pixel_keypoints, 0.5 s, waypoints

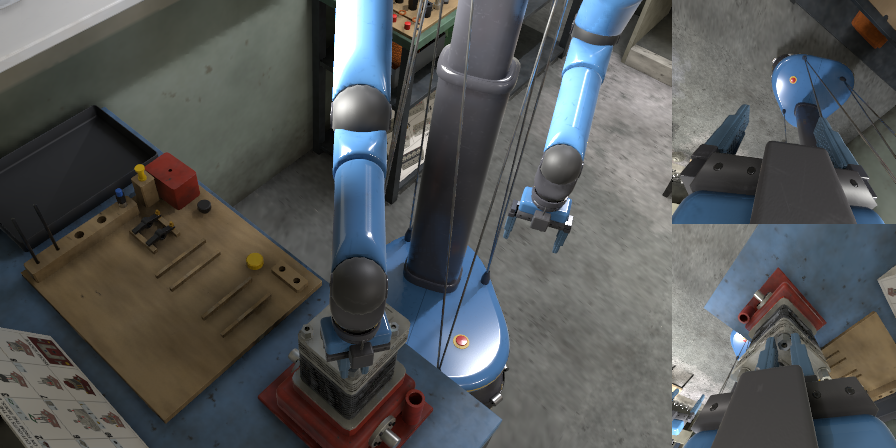R 27 220 1075, -1 62 78, -97 17 -15, 21. L 416 29 1462, -2 63 78, -93 -29 21, 94. Base. Camera 2040, 2 -63 -78

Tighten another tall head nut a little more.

R519651503524706502507712504 L708464500667507500720531500 B500500500
